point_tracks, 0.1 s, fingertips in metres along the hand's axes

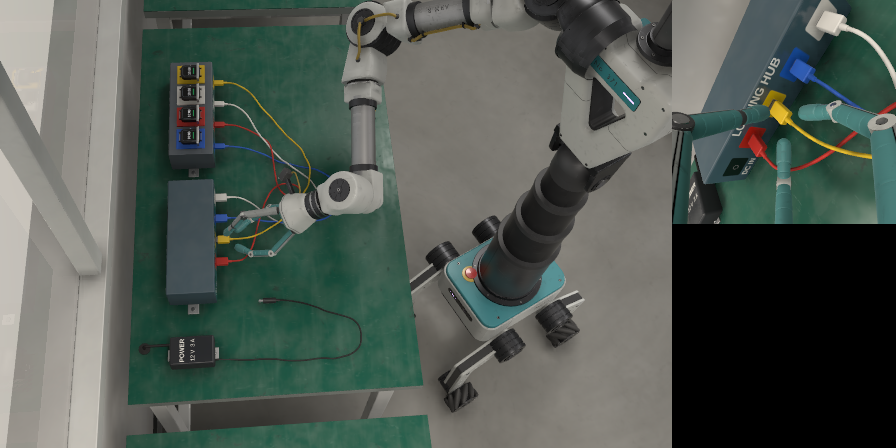R -218 26 1652, -83 30 46, 55 33 77, 33, tips 0 -23 200, 20 12 199, -20 11 199. Base. Camera 1544, 6 -45 -89
0: (278.9, 218.0, 1.596)
1: (226.6, 231.1, 1.631)
2: (242.4, 238.9, 1.672)
3 thumb: (0.000, -0.023, 0.200)
4 index: (0.020, 0.012, 0.199)
5 middle: (-0.020, 0.011, 0.199)
base: (0.000, 0.000, 0.000)

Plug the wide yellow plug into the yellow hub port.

0: (278.9, 221.9, 1.613)
1: (225.2, 233.4, 1.639)
2: (239.5, 241.4, 1.682)
